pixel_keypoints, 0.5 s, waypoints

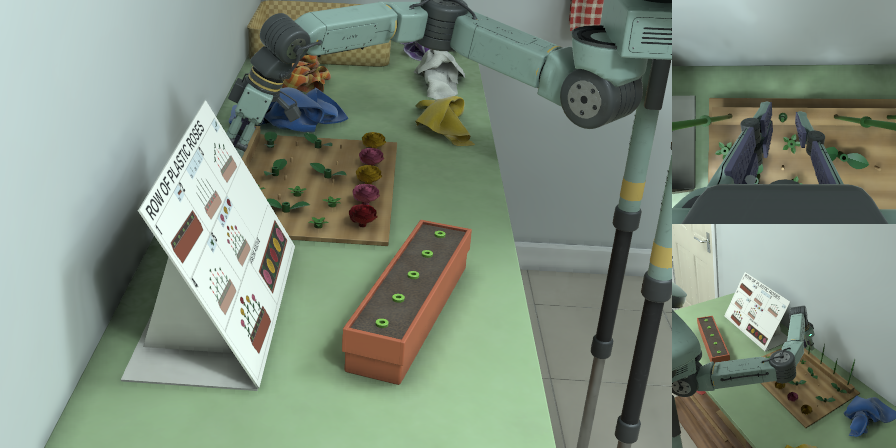R -197 -135 1849, -44 79 43, 8 -44 89, 30. Base. Camera 806, 3 -90 -44

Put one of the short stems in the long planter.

R411319503383406503388391503 B500500500
